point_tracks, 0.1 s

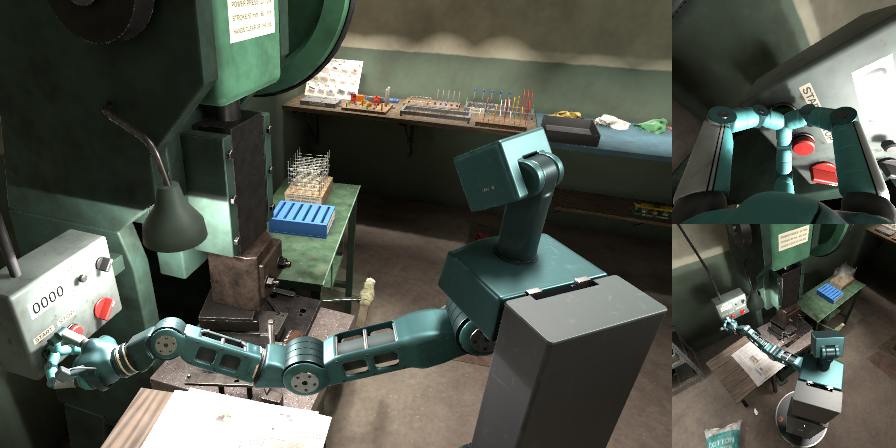R -550 246 936, -95 -11 29, 25 -83 50, 0, tips 0 -8 135, 7 4 136, -6 4 136. Base. Camera 1754, 3 -88 -47
0: (101.7, 362.2, 0.901)
1: (48.9, 354.9, 0.931)
2: (54.6, 345.0, 0.941)
3: (0.000, -0.008, 0.135)
4: (0.007, 0.004, 0.136)
5: (-0.006, 0.004, 0.136)
base: (0.000, 0.000, 0.000)

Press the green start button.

0: (109.7, 364.4, 0.896)
1: (56.5, 357.0, 0.926)
2: (62.2, 347.1, 0.936)
3: (0.000, -0.007, 0.135)
4: (0.003, 0.002, 0.134)
5: (-0.003, 0.002, 0.135)
